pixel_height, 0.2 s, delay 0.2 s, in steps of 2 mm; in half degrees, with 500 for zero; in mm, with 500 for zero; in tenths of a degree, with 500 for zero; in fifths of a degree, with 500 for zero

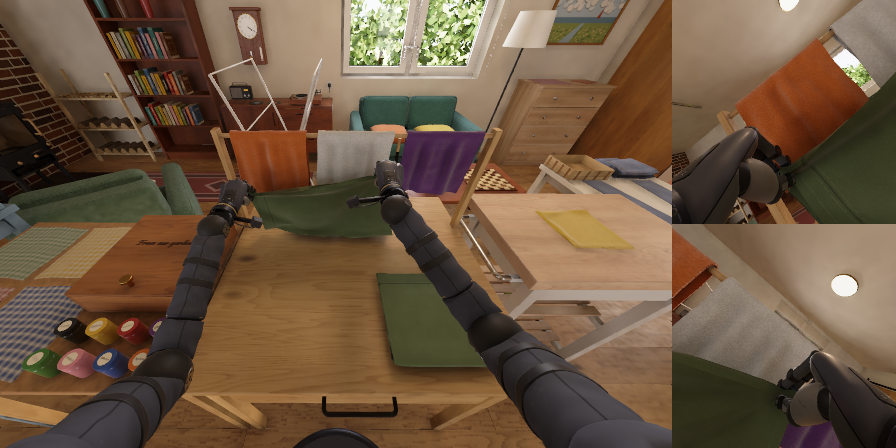R 135 361 631, 3 62 79, 3 -79 62, 0, tips 15 44 122, 22 55 127, 4 53 125, -12 47 122, -28 49 110. L -285 423 632, 4 62 79, -2 79 -62, 0, tips 17 -40 124, 23 -56 127, 2 -46 125, -12 -47 122, -27 -49 109. Base. Head 0 41. Camera 1436, 0 66 75, 100 0 0

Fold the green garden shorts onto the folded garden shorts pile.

R377177538500500500500t505530484i497476489m500491496r500500500l500500500 L250193507500500500500t503466481i496528487m502508494r500500500l500499500 B500500500
